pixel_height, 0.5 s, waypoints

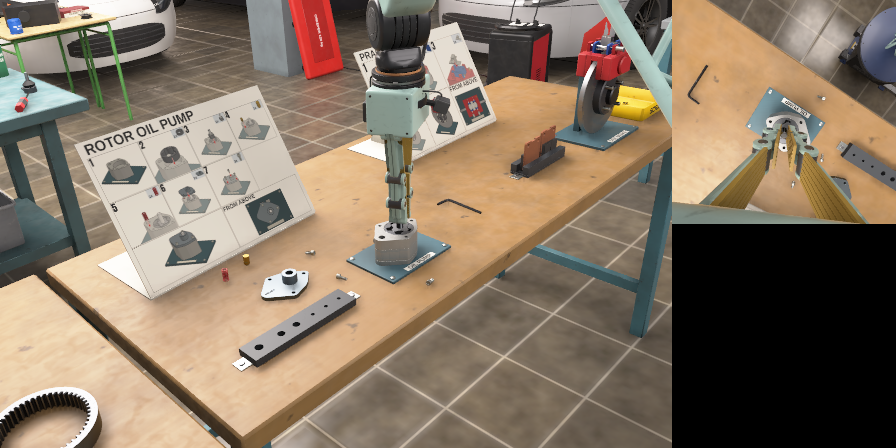R 86 546 1064, 0 100 0, -36 0 -93, 12. Base. Camera 644, -3 47 88, 100 6 0

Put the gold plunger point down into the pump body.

R399208098500500500514 B500500500
